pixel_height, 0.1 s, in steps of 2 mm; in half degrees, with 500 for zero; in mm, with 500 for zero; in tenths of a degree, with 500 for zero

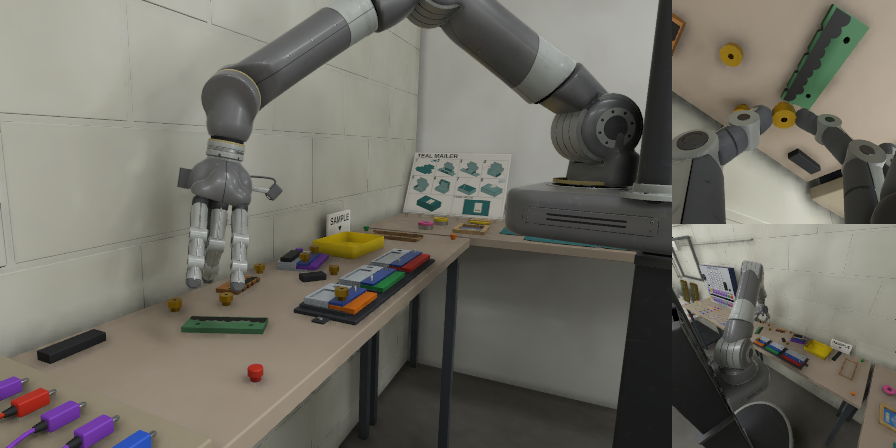R -207 194 718, -16 98 -10, 36 -3 -93, 20, tips 0 -23 176, 30 111 167, 0 21 178, -30 110 167. Base. Camera 1085, 0 17 99, 100 -1 0

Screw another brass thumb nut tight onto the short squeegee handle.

R245262445500476498485t500503499i500500500m500494498 B500500500
